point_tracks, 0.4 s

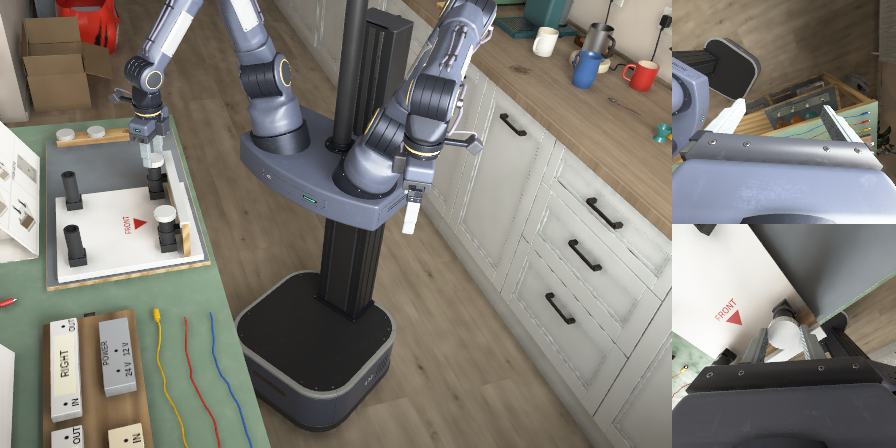R -456 -167 1555, -9 77 63, 25 -59 77, 46. L 135 -32 1145, -10 77 63, -12 62 -78, 110. Base. Camera 1879, 9 -77 -63
0: (147.4, 113.3, 1.480)
1: (145.5, 162.7, 1.530)
2: (158.2, 149.2, 1.580)
10: (420.3, 150.4, 1.070)
11: (407.2, 227.7, 1.095)
12: (409.6, 185.4, 1.196)
base: (0.000, 0.000, 0.000)

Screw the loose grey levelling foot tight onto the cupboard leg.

0: (147.5, 113.6, 1.480)
1: (139.0, 157.8, 1.544)
2: (164.7, 154.5, 1.567)
10: (420.4, 150.4, 1.070)
11: (407.3, 227.8, 1.095)
12: (409.7, 185.4, 1.196)
